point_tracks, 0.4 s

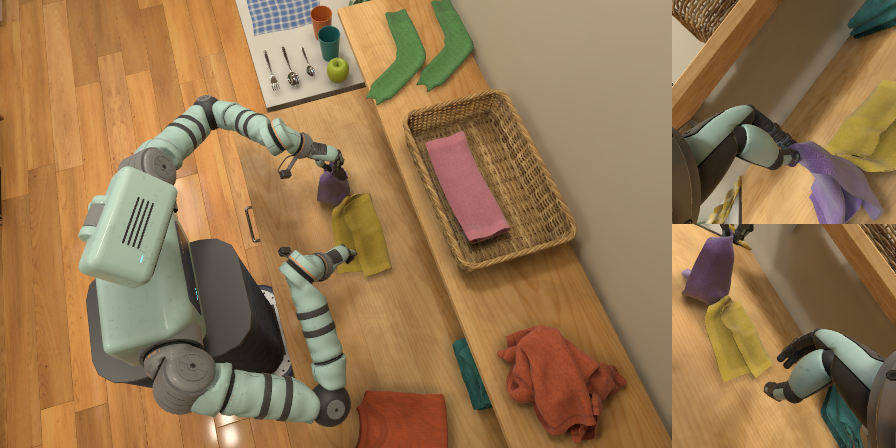R 6 99 1201, 6 36 93, 80 -57 17, 33, tips 13 17 104, 18 62 105, 3 62 105. L -5 -149 1291, 24 36 90, -97 15 20, 2, tips 13 -29 105, 18 -43 106, 7 -43 106. Base. Camera 2130, -4 -38 -93
0: (334.2, 247.5, 1.089)
1: (328.8, 268.6, 1.197)
2: (345.6, 256.3, 1.205)
3: (0.013, 0.017, 0.104)
4: (0.018, 0.062, 0.105)
5: (0.003, 0.062, 0.105)
10: (321.2, 144.9, 1.183)
11: (329.3, 168.1, 1.293)
12: (337.0, 166.7, 1.289)
13: (0.013, -0.029, 0.105)
14: (0.018, -0.043, 0.106)
15: (0.007, -0.043, 0.106)
base: (0.000, 0.000, 0.000)

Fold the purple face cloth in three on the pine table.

0: (334.1, 247.0, 1.090)
1: (328.8, 268.2, 1.197)
2: (345.6, 255.9, 1.206)
10: (321.1, 144.6, 1.184)
11: (329.5, 167.9, 1.295)
12: (336.7, 166.6, 1.291)
13: (0.016, -0.055, 0.094)
14: (0.016, -0.025, 0.097)
15: (0.005, -0.032, 0.101)
